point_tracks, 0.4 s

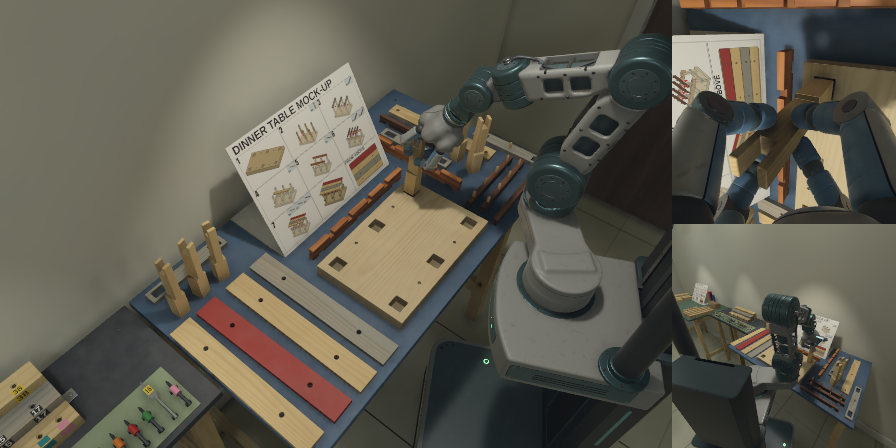R 196 -171 1315, -35 36 86, 5 93 -37, 25, tips 0 -22 156, 22 0 156, 0 21 156, -22 0 156. Base. Camera 1881, 0 -65 -76
0: (443.2, 125.5, 1.211)
1: (416.2, 143.1, 1.323)
2: (418.1, 159.6, 1.306)
3: (0.000, -0.022, 0.156)
4: (0.022, 0.000, 0.156)
5: (0.000, 0.021, 0.156)
6: (-0.022, 0.000, 0.156)
base: (0.000, 0.000, 0.000)

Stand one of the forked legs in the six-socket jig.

0: (442.5, 128.8, 1.219)
1: (416.1, 149.0, 1.328)
2: (417.4, 159.9, 1.317)
3: (0.000, -0.008, 0.149)
4: (-0.001, -0.001, 0.143)
5: (0.000, -0.002, 0.143)
6: (0.002, -0.001, 0.142)
